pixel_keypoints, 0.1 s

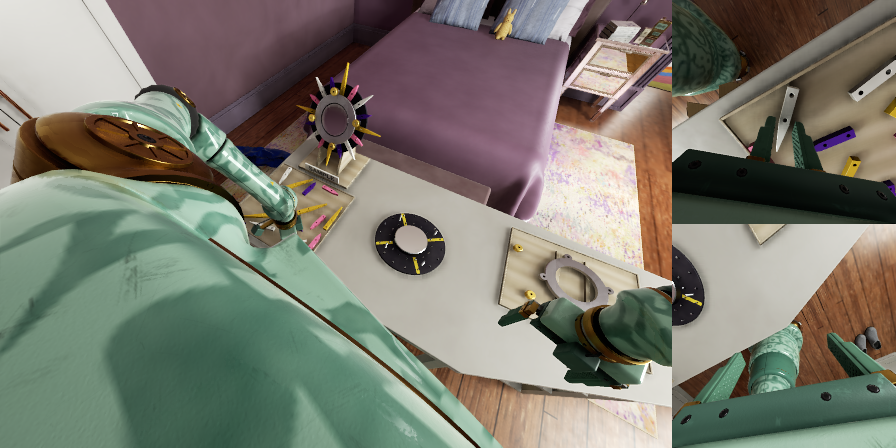R 361 220 429, 0 54 84, 67 62 -40, 110. L -147 56 803, 0 54 84, -26 -81 52, 24. Base. Head 48 57. Camera 737, 0 -54 -84

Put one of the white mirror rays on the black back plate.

R761666500 L449497511454517510456534510 B500500500
